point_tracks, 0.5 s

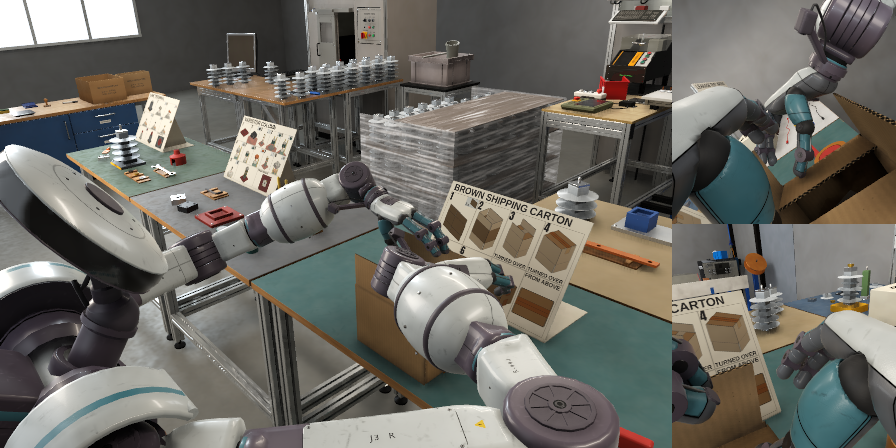R 295 139 1147, 34 42 84, 94 -21 -27, 75, tips 27 11 153, 34 106 155, 9 107 154. L 182 78 1224, 41 91 -3, -47 24 85, 119, tips 20 22 147, 30 -140 147, 5 -141 149. Base. Camera 796, -5 -91 -41
0: (465.6, 268.9, 1.045)
1: (451.0, 292.1, 1.159)
2: (495.6, 284.1, 1.134)
3: (0.027, 0.011, 0.153)
4: (0.034, 0.106, 0.155)
5: (0.009, 0.107, 0.154)
10: (393.3, 209.1, 1.228)
11: (397.5, 262.5, 1.283)
12: (433.9, 251.1, 1.165)
13: (0.020, 0.022, 0.147)
14: (0.030, -0.140, 0.147)
15: (0.005, -0.141, 0.149)
base: (0.000, 0.000, 0.000)

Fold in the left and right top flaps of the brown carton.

0: (467.6, 271.1, 1.032)
1: (450.2, 295.1, 1.148)
2: (501.0, 286.1, 1.118)
3: (0.020, 0.000, 0.153)
5: (0.009, 0.107, 0.155)
10: (408.6, 221.5, 1.204)
11: (400.1, 268.2, 1.285)
12: (442.4, 274.3, 1.171)
13: (0.024, 0.022, 0.147)
